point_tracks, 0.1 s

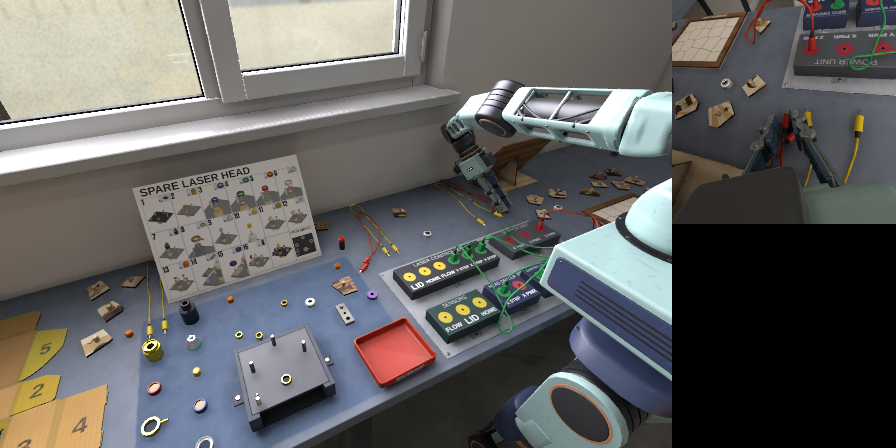R 528 -63 1046, 55 84 1, -68 45 -58, 24. Base. Camera 587, -4 -82 -57
0: (481.4, 171.2, 1.045)
1: (504.8, 200.2, 1.059)
2: (499.5, 205.9, 1.033)
base: (0.000, 0.000, 0.000)

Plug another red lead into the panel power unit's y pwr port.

0: (480.8, 171.3, 1.047)
1: (504.1, 200.2, 1.061)
2: (498.8, 206.0, 1.035)
